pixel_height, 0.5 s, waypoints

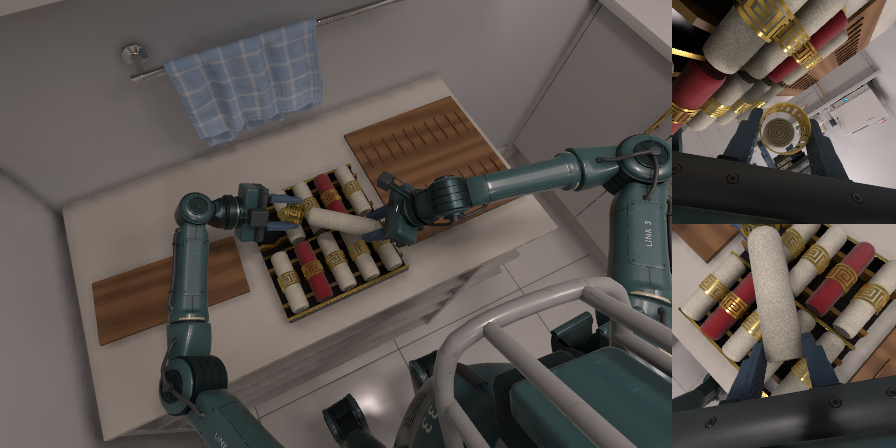R 76 753 365, -57 82 12, 22 0 98, 38. L -89 758 403, 84 48 25, 16 -66 73, 45. Base. Camera 893, 0 90 44, 100 0 0

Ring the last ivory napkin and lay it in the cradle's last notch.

R370226141500500500489 L313215136500500500489 B500500500
